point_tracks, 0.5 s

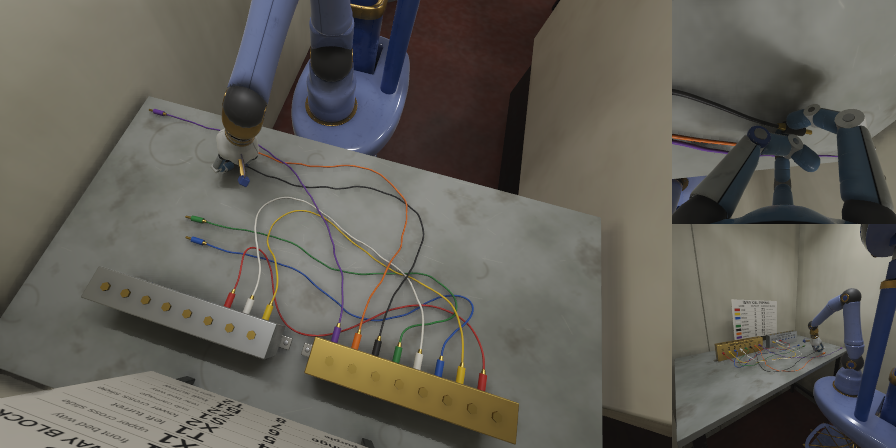R -255 -152 764, -38 23 90, -88 -40 -27, 20, tips 0 28 100, 13 5 132, -12 4 131. Base. Camera 676, 2 -35 -94
0: (237.7, 139.9, 0.656)
1: (241.1, 166.0, 0.769)
2: (225.7, 158.9, 0.759)
3: (0.000, 0.028, 0.100)
4: (0.013, 0.005, 0.132)
5: (-0.012, 0.004, 0.131)
base: (0.000, 0.000, 0.000)

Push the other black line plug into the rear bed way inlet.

0: (231.0, 131.7, 0.601)
1: (232.5, 167.7, 0.705)
2: (220.9, 166.0, 0.696)
4: (0.005, 0.004, 0.128)
5: (-0.004, 0.004, 0.127)
